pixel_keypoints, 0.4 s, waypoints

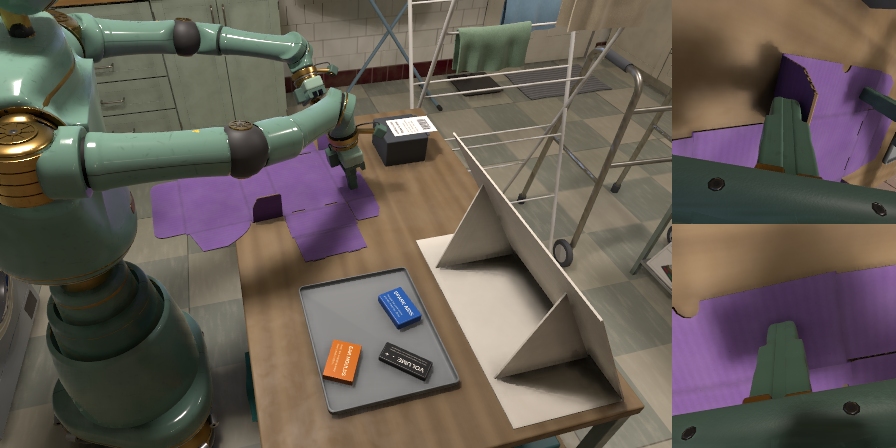R 40 -98 1154, 18 69 70, 33 63 -70, 0. L -30 -262 1278, 37 92 13, 24 4 -97, 0. Base. Camera 726, 0 -74 -68

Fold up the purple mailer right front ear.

R507381504514437504517444504 L481303458497370482494369482 B500500500
